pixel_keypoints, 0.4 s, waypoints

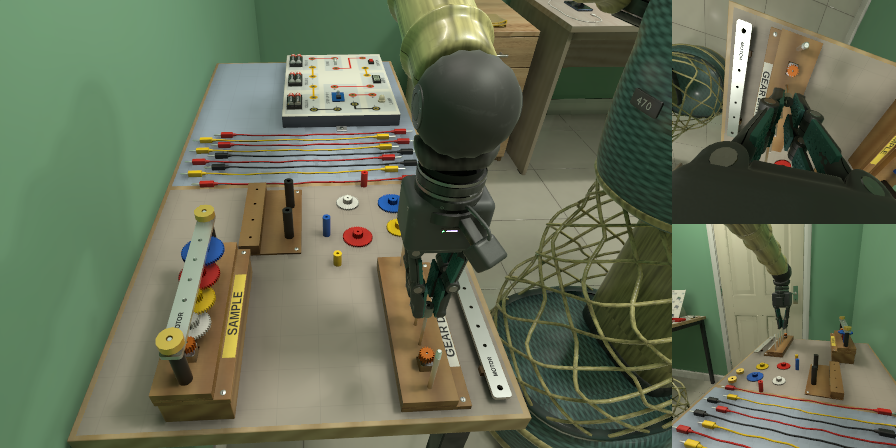R 105 78 519, -1 77 64, -100 3 -4, 12. Camera 499, 1 -76 -65

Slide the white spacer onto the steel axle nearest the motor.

R602505529594618524578619525
